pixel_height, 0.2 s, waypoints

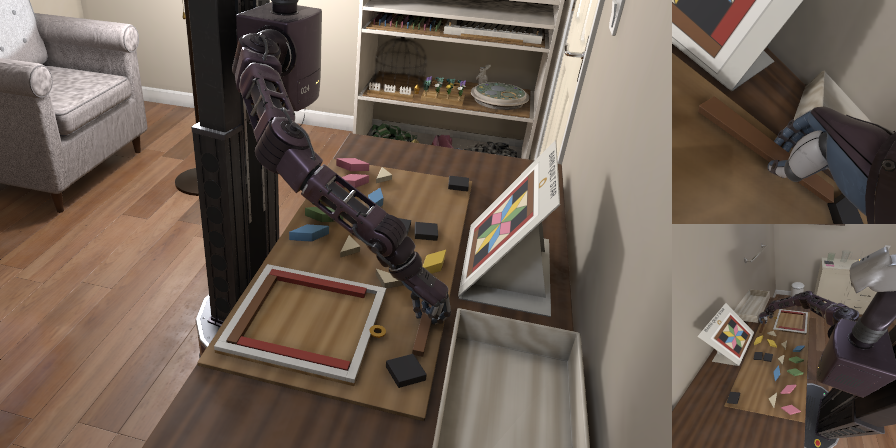R 211 796 918, 1 100 0, 95 -1 -31, 18, tips 12 23 105, 20 52 106, 5 54 105, -9 34 52, -18 33 47. Base. Camera 824, 2 54 84, 100 -3 0

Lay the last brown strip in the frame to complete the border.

R428308043500500500485t501506498i499496499m500498499r500500500l500500500 B500500500
